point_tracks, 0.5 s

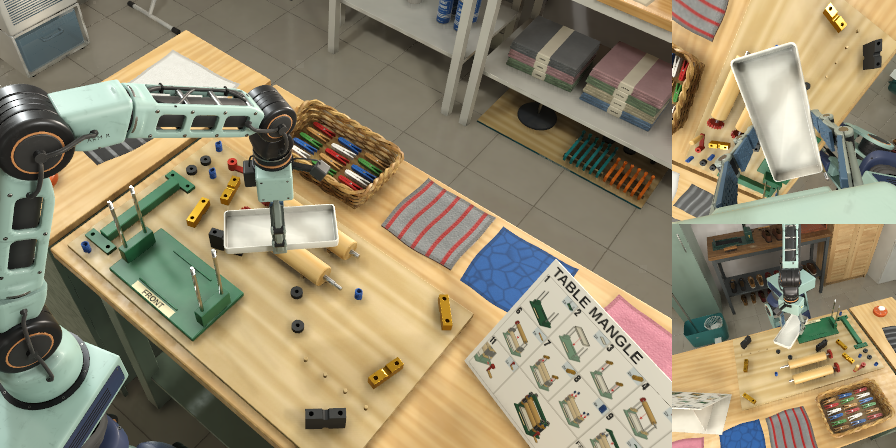R -108 1 1251, -2 61 79, 10 79 -61, 89. Base. Camera 1253, 3 -61 -79
0: (273.8, 181.1, 1.156)
1: (275.9, 200.9, 1.285)
2: (278.9, 247.0, 1.218)
base: (0.000, 0.000, 0.000)

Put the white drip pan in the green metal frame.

0: (216.4, 155.2, 1.191)
1: (236.4, 179.3, 1.316)
2: (211.0, 217.5, 1.257)
